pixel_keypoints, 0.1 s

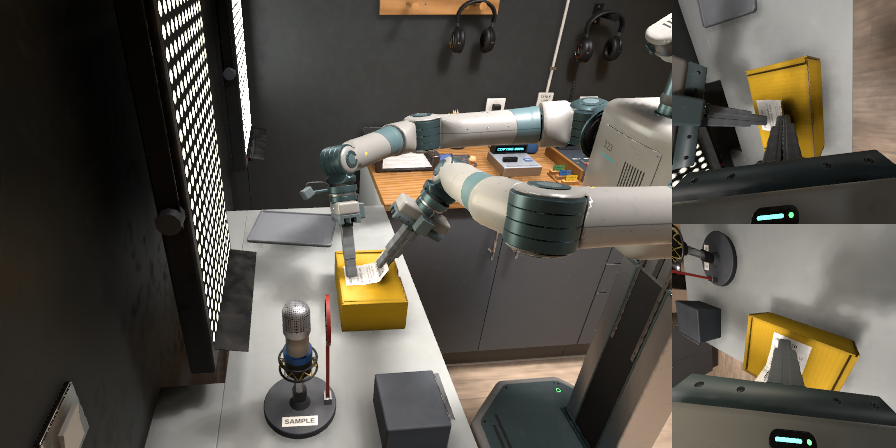R 36 111 1109, 11 99 9, -15 -8 99, 0. L 112 91 1112, -54 74 40, 84 43 33, 0. Base. Camera 754, 1 -86 -51

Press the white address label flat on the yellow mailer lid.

R508495501515572498513569504 L577500499553561502540551497 B500500500
